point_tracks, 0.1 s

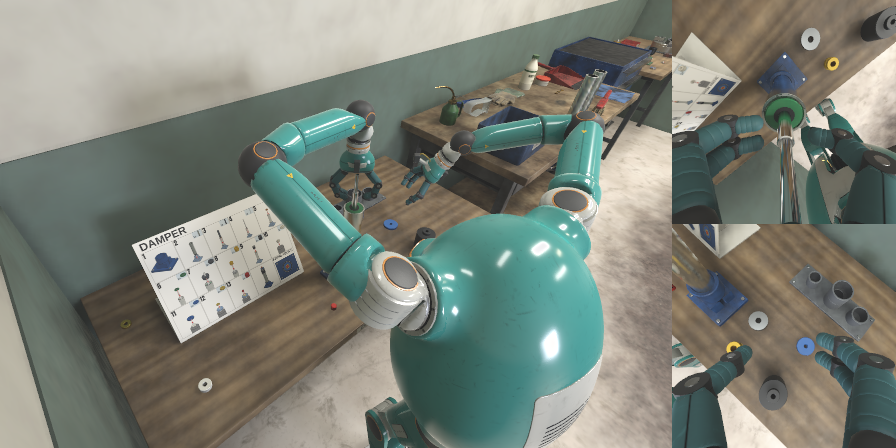R 241 -107 1197, -55 55 63, 6 -73 69, 70, tips 0 -44 146, 12 43 147, -12 43 147. L 52 -73 999, -2 79 61, 100 6 -4, 43, tips 0 32 131, 12 -28 131, -12 -28 131. Base. Camera 921, 5 -75 -66
0: (433.7, 167.5, 1.121)
1: (408.6, 200.1, 1.166)
2: (406.5, 182.0, 1.228)
3: (0.000, -0.044, 0.146)
4: (0.012, 0.043, 0.147)
5: (-0.012, 0.043, 0.147)
10: (356.3, 157.8, 0.926)
11: (365.1, 197.5, 0.998)
12: (342.4, 196.2, 1.000)
13: (0.000, 0.032, 0.131)
14: (0.012, -0.028, 0.131)
15: (-0.012, -0.028, 0.131)
base: (0.000, 0.000, 0.000)

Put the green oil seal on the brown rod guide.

0: (426.6, 172.3, 1.126)
1: (406.6, 207.4, 1.173)
2: (398.7, 186.3, 1.230)
3: (0.000, -0.047, 0.146)
4: (0.012, 0.046, 0.147)
5: (-0.012, 0.046, 0.147)
10: (356.3, 157.8, 0.925)
11: (367.1, 197.6, 0.997)
12: (340.4, 196.0, 1.000)
13: (0.000, 0.037, 0.138)
14: (0.012, -0.037, 0.137)
15: (-0.012, -0.037, 0.137)
